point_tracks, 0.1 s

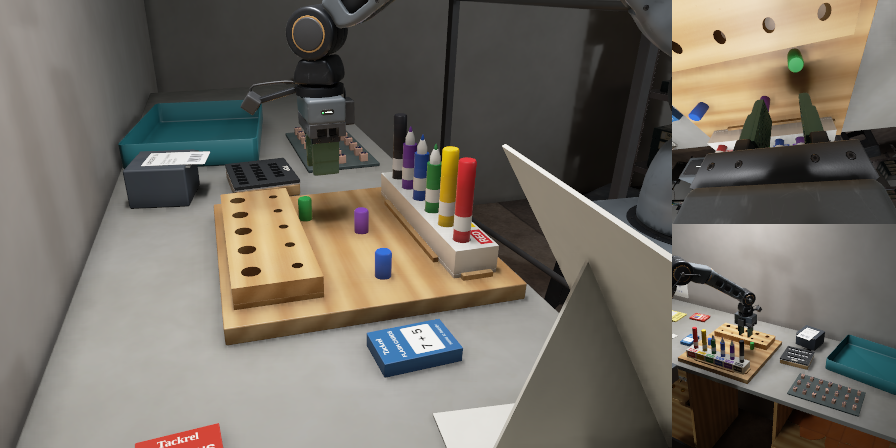R -20 -95 832, 3 91 42, -23 -40 89, 36. Base. Camera 386, -2 -91 -42
0: (318.4, 80.7, 0.782)
1: (325.5, 166.5, 0.807)
2: (317.9, 155.4, 0.857)
base: (0.000, 0.000, 0.000)

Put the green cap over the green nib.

0: (303.0, 98.8, 0.806)
1: (309.9, 181.5, 0.831)
2: (303.3, 169.7, 0.881)
